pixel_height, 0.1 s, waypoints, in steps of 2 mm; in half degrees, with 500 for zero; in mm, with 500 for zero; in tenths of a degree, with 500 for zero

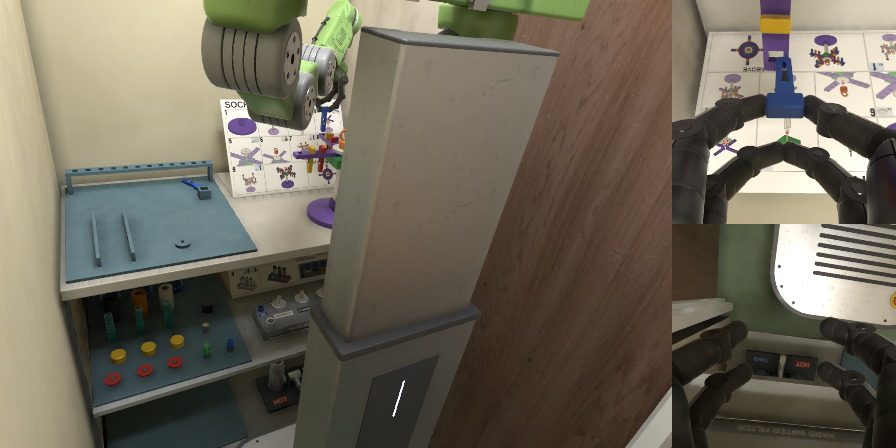R 177 859 937, 10 98 -18, -80 -3 -60, 50, tips 18 -33 147, 18 33 147, -18 33 147, -18 -33 147. L 3 331 1298, -11 96 25, -90 1 -44, 19, tips 19 18 146, 18 -17 146, -18 -5 141, -18 5 142. Base. Camera 1469, 6 49 87, 99 -13 0

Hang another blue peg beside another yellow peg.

R357325305500501500501t501499500i500500500m500500500r500499500 L324107564500501502486t500471485i500538478m500524486r500476486 B500500500
